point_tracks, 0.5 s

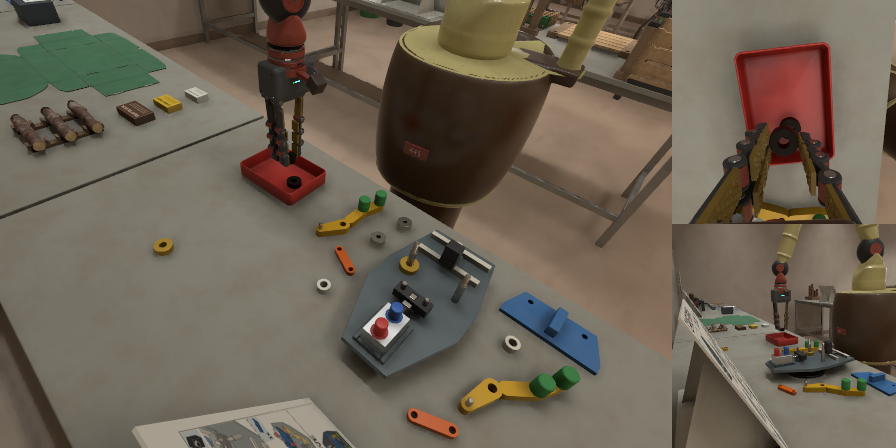R -99 -153 731, -7 72 69, 69 -47 56, 31. Base. Camera 504, 8 -71 -70
0: (286.0, 92.3, 0.648)
1: (277.8, 153.3, 0.717)
2: (296.5, 144.7, 0.745)
base: (0.000, 0.000, 0.000)

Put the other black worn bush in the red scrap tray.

0: (269.3, 93.9, 0.691)
1: (264.6, 150.1, 0.764)
2: (278.9, 143.7, 0.786)
